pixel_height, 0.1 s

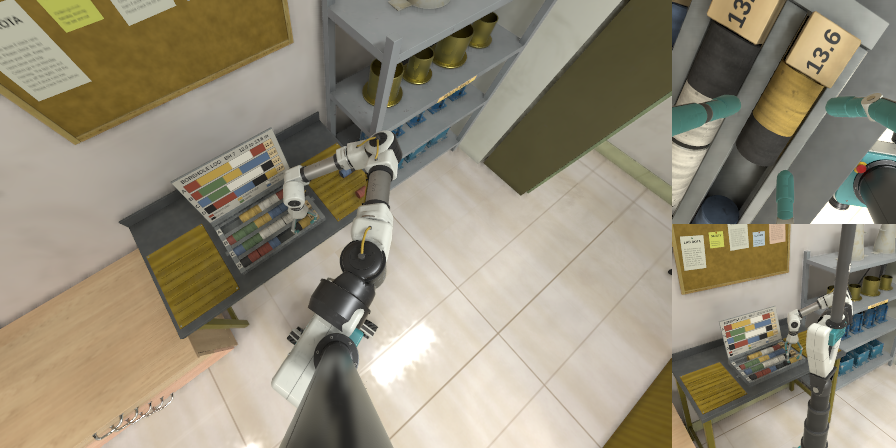R -164 1117 452, -3 100 2, 60 3 -80, 76, tips 0 -46 200, 38 23 199, -37 23 199. Base. Head -57 68. Camera 1180, 0 93 37, 100 0 0

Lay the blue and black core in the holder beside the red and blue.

R301217104500500500499t500501500i500500500m499500500 B500500500
